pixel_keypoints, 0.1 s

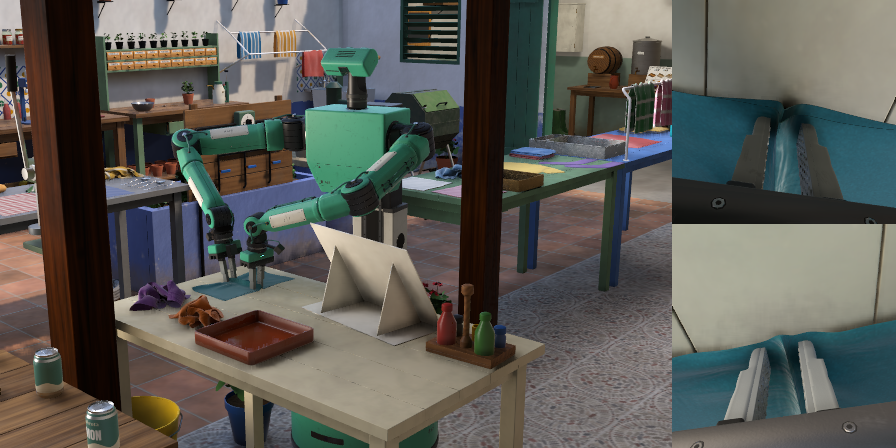R -361 181 2947, 16 98 10, 67 -18 72, 23. L -263 200 2870, -4 96 28, -68 18 -71, 22. Base. Camera 887, -1 -97 -24

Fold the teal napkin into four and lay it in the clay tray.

R388527500390581502398578499 L421538500417592502424588499 B500500500
